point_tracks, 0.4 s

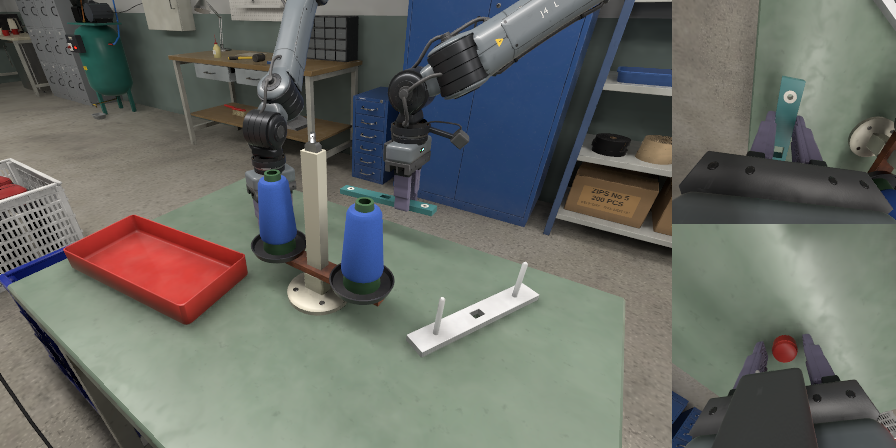R -138 -9 814, 1 85 52, -82 30 -48, 52. L 139 -46 711, 4 88 48, -58 41 -70, 25. Base. Camera 1171, -1 -85 -52
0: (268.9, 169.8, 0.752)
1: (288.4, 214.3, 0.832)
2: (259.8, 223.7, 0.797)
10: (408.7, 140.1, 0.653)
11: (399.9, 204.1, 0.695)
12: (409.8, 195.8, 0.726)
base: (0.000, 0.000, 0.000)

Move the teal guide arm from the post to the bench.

0: (268.8, 169.8, 0.752)
1: (288.3, 214.3, 0.831)
2: (259.7, 223.7, 0.797)
10: (407.1, 176.6, 0.686)
11: (399.4, 231.6, 0.742)
12: (403.7, 227.3, 0.756)
